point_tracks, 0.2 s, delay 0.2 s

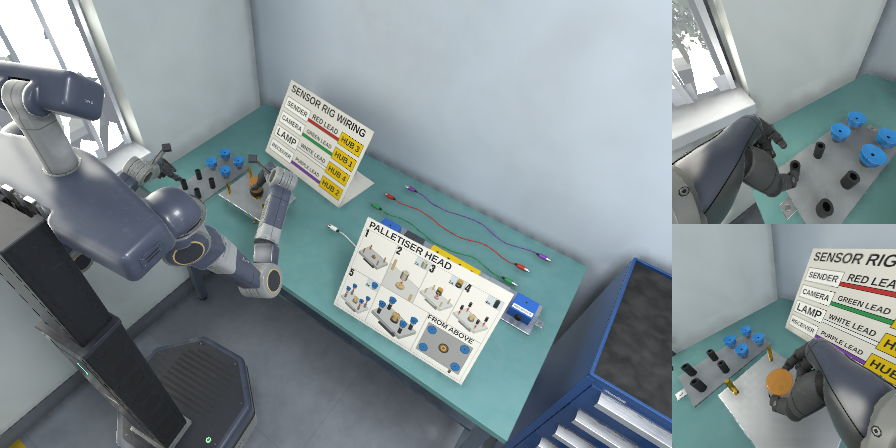R -267 -141 1497, -64 37 68, 26 -73 64, 23, tips 14 20 124, 15 72 125, 6 45 63, -10 43 56, -22 42 51. L -564 -177 1567, 41 32 86, 58 64 -51, 23, tips 15 -20 124, 15 -74 126, 6 -44 74, -10 -40 66, -21 -39 60. Base. Camera 1176, 4 -65 -76
0: (275.3, 164.9, 1.416)
1: (253.3, 185.4, 1.483)
2: (258.1, 176.9, 1.511)
3: (0.014, 0.020, 0.124)
4: (0.015, 0.072, 0.125)
5: (0.006, 0.045, 0.063)
6: (-0.010, 0.043, 0.056)
7: (-0.022, 0.042, 0.051)
10: (148.9, 157.7, 1.464)
11: (177.4, 176.5, 1.556)
12: (172.5, 169.3, 1.578)
13: (0.015, -0.020, 0.124)
14: (0.015, -0.074, 0.126)
15: (0.006, -0.044, 0.074)
16: (-0.010, -0.040, 0.066)
17: (-0.021, -0.039, 0.060)
base: (0.000, 0.000, 0.000)

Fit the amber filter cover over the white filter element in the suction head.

0: (275.6, 169.1, 1.428)
1: (254.7, 187.7, 1.501)
2: (257.8, 182.1, 1.519)
3: (0.016, 0.040, 0.119)
4: (0.018, 0.051, 0.120)
6: (-0.011, 0.042, 0.056)
10: (148.9, 157.7, 1.464)
11: (177.4, 176.5, 1.556)
12: (172.6, 169.3, 1.578)
14: (0.015, -0.073, 0.126)
15: (0.006, -0.043, 0.073)
16: (-0.010, -0.041, 0.066)
17: (-0.022, -0.039, 0.059)
